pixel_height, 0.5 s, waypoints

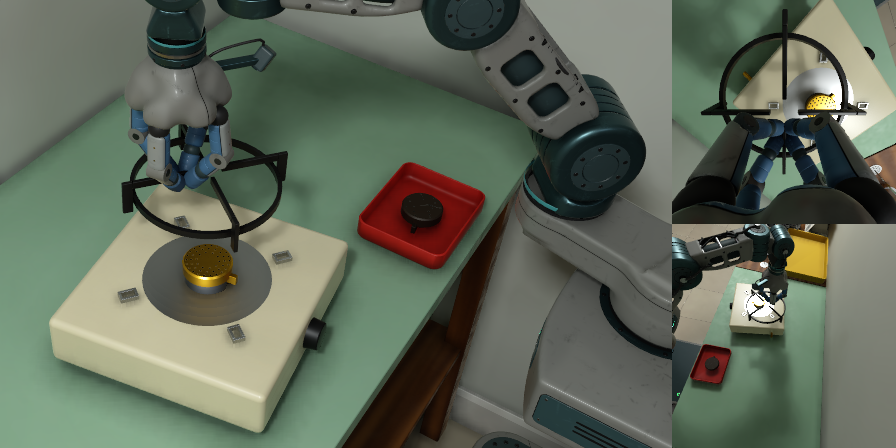R -102 727 863, 2 100 1, -34 2 -94, 6, tips 0 -12 156, 13 0 156, 0 13 156, -12 0 156. Camera 912, 7 67 74, 99 -10 0

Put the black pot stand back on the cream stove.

R181241145500500498494t500518489i471500479m500471480r529500480
